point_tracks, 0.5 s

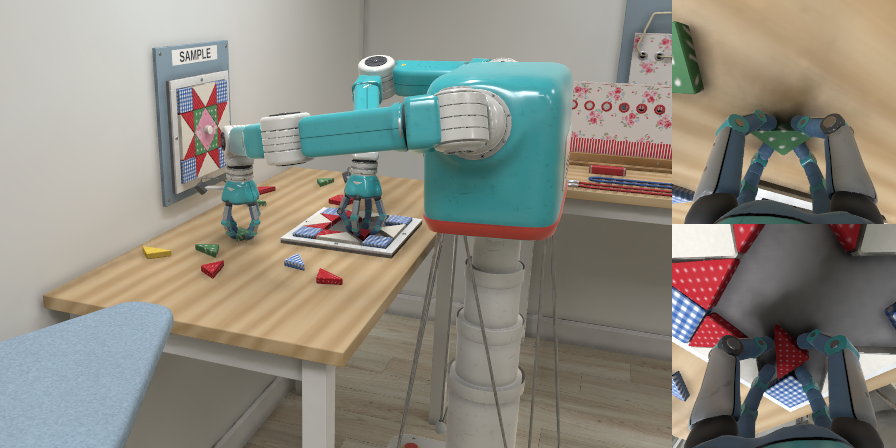R 57 12 1621, -5 98 20, 93 12 -35, 39, tips 0 -25 122, 28 0 122, 0 28 123, -24 0 122. L -216 19 1631, -1 95 31, -76 -21 61, 30, tips 0 19 121, 20 0 121, 0 -24 122, -23 0 122. Base. Camera 535, 1 -95 -31
0: (362.8, 175.8, 1.597)
1: (347.6, 226.5, 1.631)
2: (372.2, 229.7, 1.611)
3: (0.000, -0.025, 0.122)
4: (0.028, 0.000, 0.122)
5: (0.000, 0.028, 0.123)
6: (-0.024, 0.000, 0.122)
10: (239.2, 180.7, 1.594)
11: (233.3, 229.1, 1.646)
12: (248.1, 233.8, 1.616)
13: (0.000, 0.019, 0.121)
14: (0.020, 0.000, 0.121)
15: (0.000, -0.024, 0.122)
16: (-0.023, 0.000, 0.122)
base: (0.000, 0.000, 0.000)

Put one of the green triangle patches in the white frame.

0: (367.4, 172.6, 1.627)
1: (345.5, 222.6, 1.626)
2: (373.6, 225.9, 1.603)
3: (0.000, -0.030, 0.123)
4: (0.031, 0.000, 0.124)
5: (0.000, 0.030, 0.124)
6: (-0.030, 0.000, 0.123)
10: (239.2, 178.7, 1.592)
11: (235.6, 228.0, 1.640)
12: (245.7, 231.1, 1.619)
13: (0.000, 0.000, 0.110)
14: (-0.008, 0.000, 0.104)
15: (0.000, 0.009, 0.102)
16: (0.010, 0.000, 0.102)
